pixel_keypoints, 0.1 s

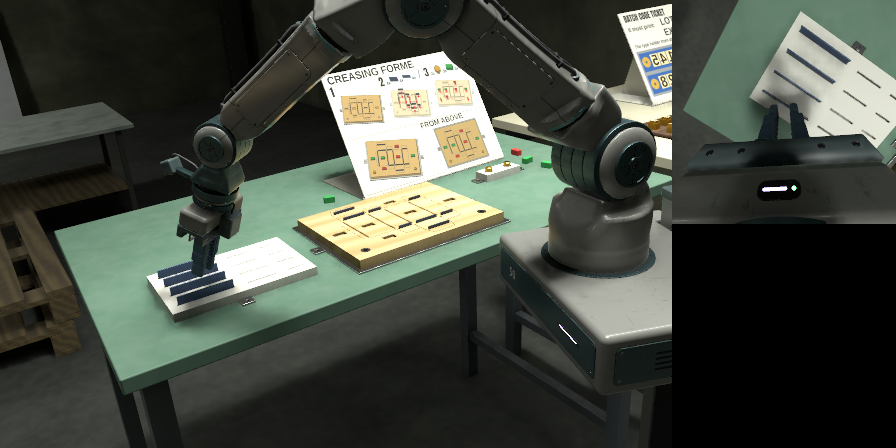R -215 66 1056, -23 84 50, 39 -39 84, 16. Base. Camera 517, -10 -92 -38

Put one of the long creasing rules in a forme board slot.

R374463510362569502371555504 B500500500
